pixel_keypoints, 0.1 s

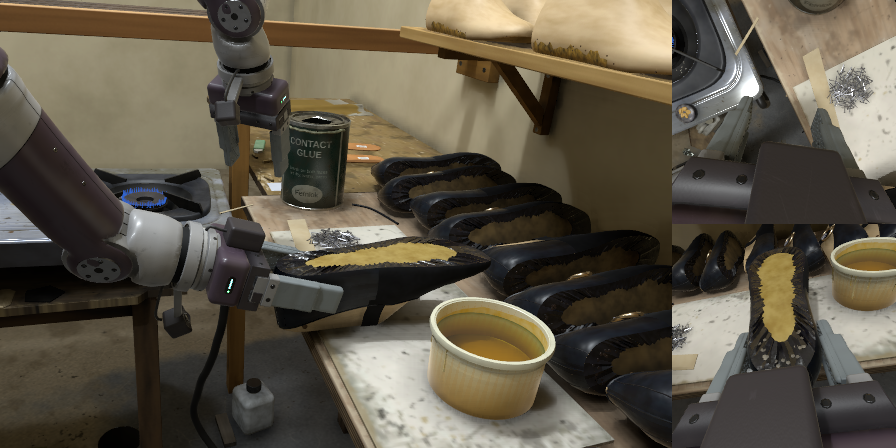R -20 62 636, 89 21 41, 31 39 -87, 68. L -113 -91 819, -1 73 69, 94 23 -23, 65. Camera 878, 8 -92 -38

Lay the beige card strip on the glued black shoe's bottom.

R375554501471557498493611504 L426310519459422528404408517
